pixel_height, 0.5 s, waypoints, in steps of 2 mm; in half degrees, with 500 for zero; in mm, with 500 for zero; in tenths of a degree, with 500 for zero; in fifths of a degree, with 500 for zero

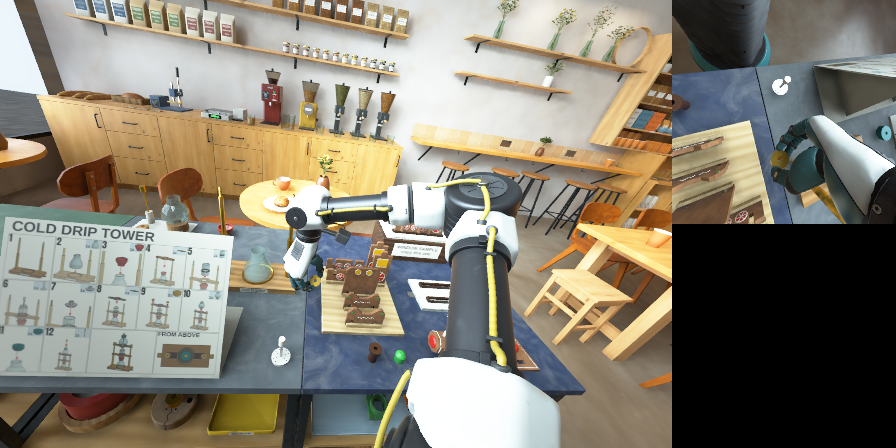R 6 441 494, 39 84 38, -60 54 -59, 22, tips 16 28 124, 23 65 125, 6 64 124, -10 43 56, -22 42 51. Base. Head -57 23. Camera 1323, 7 47 88, 99 -15 0

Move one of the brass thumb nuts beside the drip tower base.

R311284434499459496486t502525491i498485495m500488495r500500500l501500500 B499500500 E500500
